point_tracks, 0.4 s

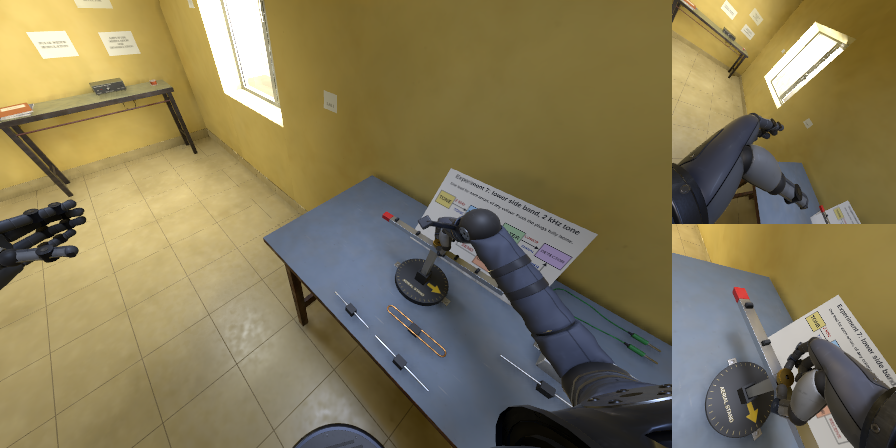R 296 65 722, -1 70 72, 17 -70 69, 12, tips 17 28 106, 18 65 107, 7 44 63, -10 41 57, -22 41 51. L -394 6 364, 79 -35 50, 61 54 -59, 96, tips 15 12 123, 21 -106 124, 4 -106 125, -13 -107 122, -28 -104 102. Base. Head -12 45. Camera 755, 0 -70 -71
0: (450.7, 215.7, 0.636)
1: (437.2, 249.5, 0.711)
2: (436.0, 241.2, 0.733)
3: (0.017, 0.028, 0.106)
4: (0.018, 0.065, 0.107)
5: (0.007, 0.044, 0.063)
6: (-0.010, 0.041, 0.057)
7: (-0.022, 0.041, 0.051)
10: (-64.4, 262.1, 0.304)
11: (65.0, 251.0, 0.330)
12: (67.4, 207.3, 0.398)
13: (0.015, 0.012, 0.123)
14: (0.021, -0.106, 0.124)
15: (0.004, -0.106, 0.125)
16: (-0.013, -0.107, 0.122)
17: (-0.028, -0.104, 0.102)
base: (0.000, 0.000, 0.000)
head: (-0.208, 0.793)

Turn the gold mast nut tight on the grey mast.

0: (450.6, 216.1, 0.635)
1: (434.2, 247.2, 0.717)
2: (439.1, 244.5, 0.725)
3: (0.018, 0.032, 0.105)
4: (0.018, 0.059, 0.105)
6: (-0.010, 0.043, 0.056)
7: (-0.021, 0.041, 0.051)
10: (-63.9, 261.8, 0.304)
11: (65.3, 250.7, 0.330)
12: (67.6, 207.2, 0.398)
